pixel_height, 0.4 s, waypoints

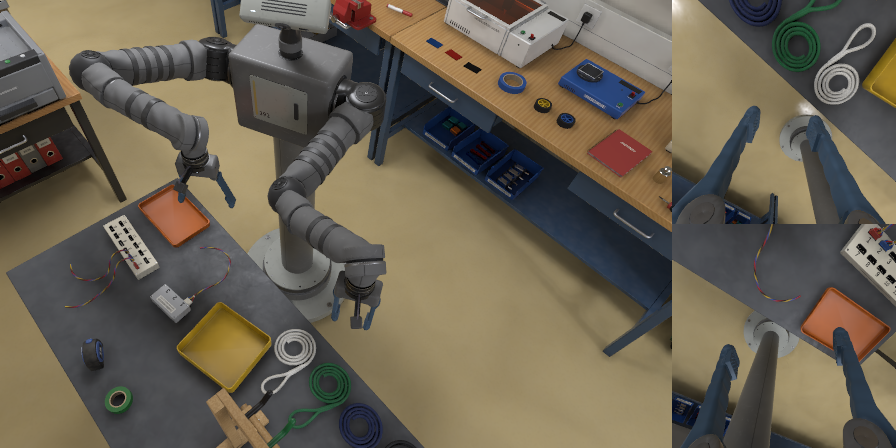R -295 1068 820, 1 100 0, -100 1 9, 124. L 100 1086 487, -2 100 -5, -96 -1 27, 63. Camera 1281, 5 82 57, 100 -6 0

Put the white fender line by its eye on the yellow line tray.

R195195213500500500500 L313347145490528505457
